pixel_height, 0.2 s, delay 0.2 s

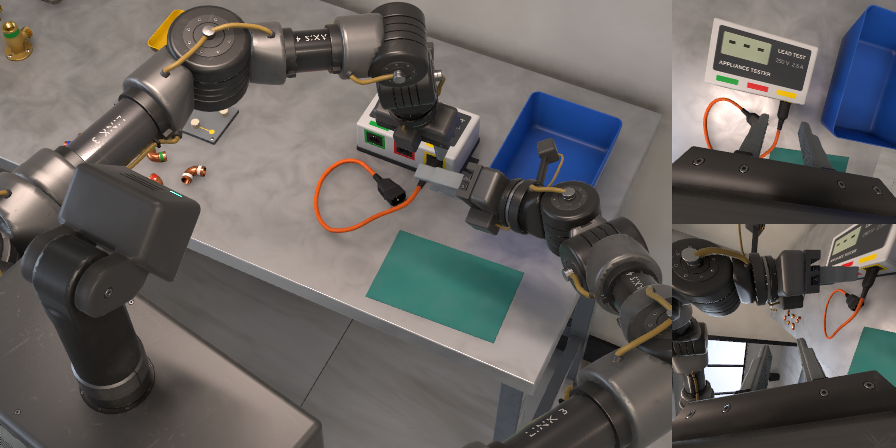R 68 1180 918, -78 28 55, 46 86 22, 36. L 66 1280 1060, 14 96 25, 89 -1 -46, 42. Camera 1400, -4 81 58, 100 5 0

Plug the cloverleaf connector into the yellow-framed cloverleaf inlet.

R432178220 L422127171499500501560
